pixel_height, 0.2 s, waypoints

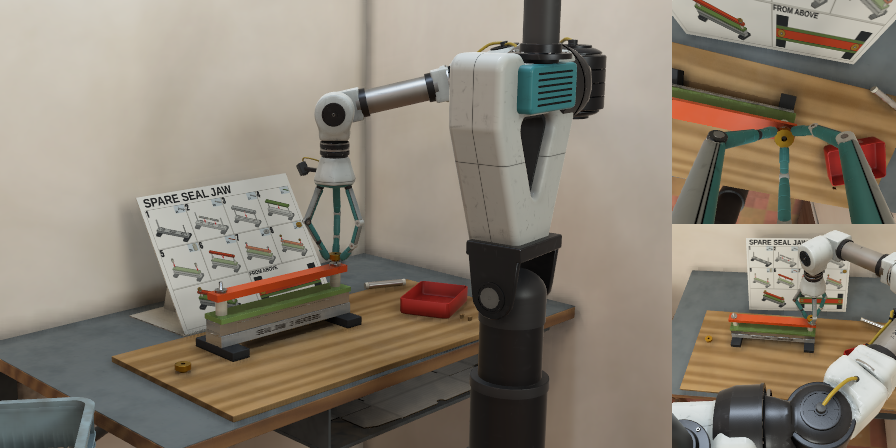R -1 520 2048, 0 100 0, 90 0 43, 24, tips 0 -18 198, 16 9 199, -16 10 199. Base. Camera 674, 0 22 98, 100 0 0

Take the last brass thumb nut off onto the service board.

R334253155499425500485t500514495i481488492m519489492
